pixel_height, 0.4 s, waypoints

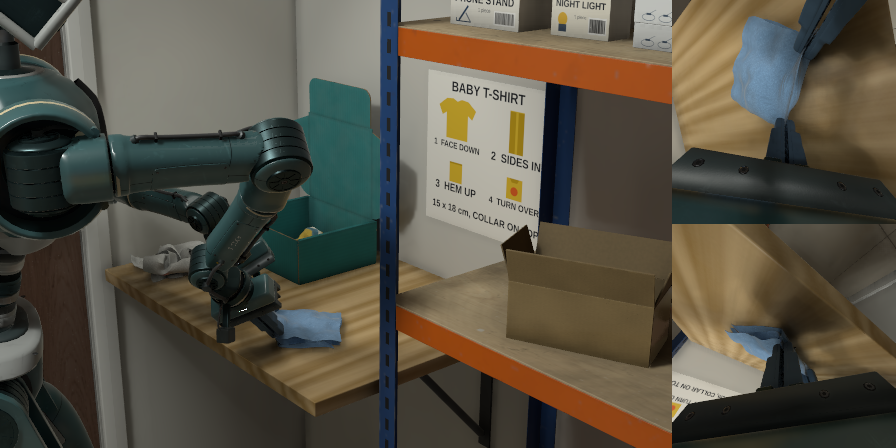R -114 723 1612, 46 74 49, -89 43 17, 3. L -127 724 1713, 52 86 -4, -85 51 -14, 2. Base. Camera 754, 0 31 95, 100 1 0

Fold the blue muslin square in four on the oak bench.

R274328031500500500529 L270305031500500500530
